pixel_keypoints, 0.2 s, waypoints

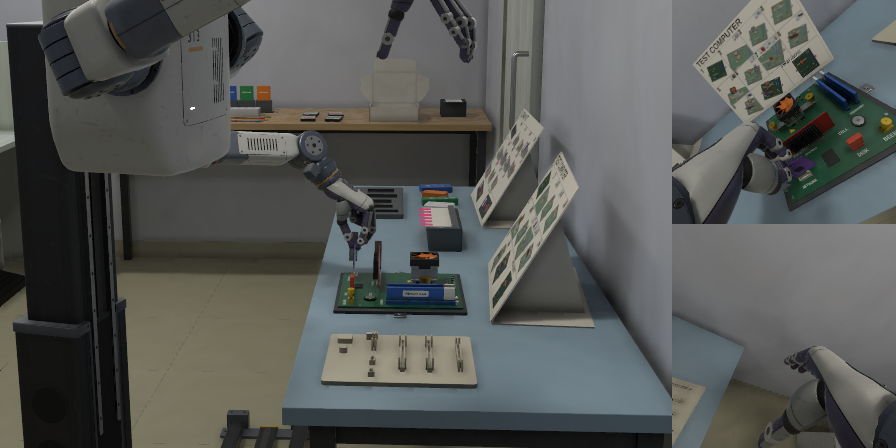R 122 -237 1437, 0 97 23, 96 6 -28, 96, tips 15 -12 123, 21 106 124, 4 106 125, -13 107 122, -28 104 102. L 41 40 2208, 0 97 23, -100 -1 6, 0, tips 15 -41 124, 24 -52 125, 6 -53 125, -10 -43 56, -22 -42 51. Base. Camera 1431, 0 -97 -23

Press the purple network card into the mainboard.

R589123500 L516451499514533501523533501t502486494i498509496m499506497r500500500l501501501 B500500500
